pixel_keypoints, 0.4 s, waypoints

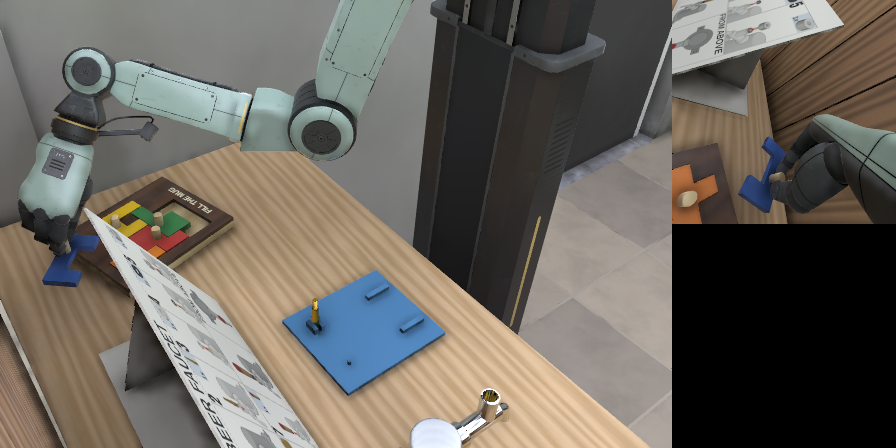R -423 27 1027, -30 69 65, -15 64 -75, 3, tips 19 39 149, 22 68 150, 8 54 76, -14 51 68. Base. Camera 1554, 1 -76 -65

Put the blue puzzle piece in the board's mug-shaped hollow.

R260424519269492529259499536t501508497i502491497m500500499r500500500 B501500500
